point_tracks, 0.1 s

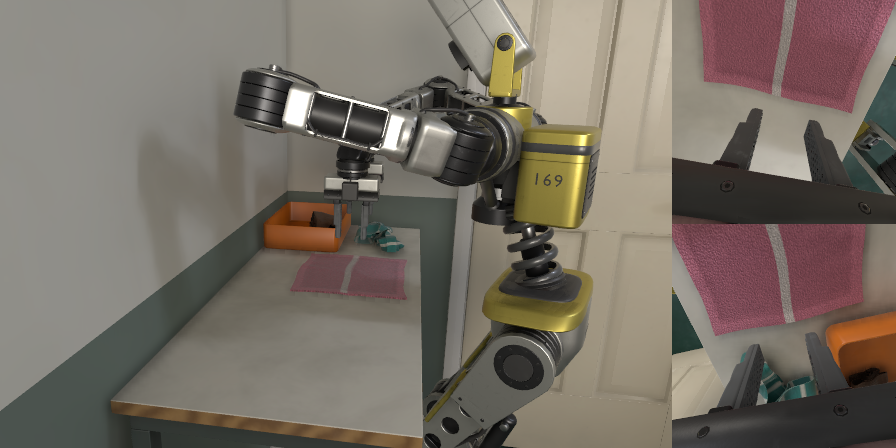R 60 -37 1246, -2 96 26, -99 -6 15, 42. L 31 18 1040, -2 96 26, 99 6 -14, 42. Base. Camera 1227, 2 -96 -26
0: (360.1, 160.7, 1.214)
1: (370.9, 208.8, 1.241)
2: (346.6, 207.5, 1.251)
10: (351.4, 175.0, 1.008)
11: (364.4, 232.3, 1.035)
12: (335.2, 230.4, 1.044)
base: (0.000, 0.000, 0.000)

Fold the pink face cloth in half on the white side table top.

0: (359.9, 165.2, 1.217)
1: (370.7, 213.1, 1.244)
2: (346.5, 211.7, 1.253)
10: (351.2, 180.4, 1.010)
11: (364.2, 237.5, 1.037)
12: (335.0, 235.6, 1.046)
base: (0.000, 0.000, -0.001)
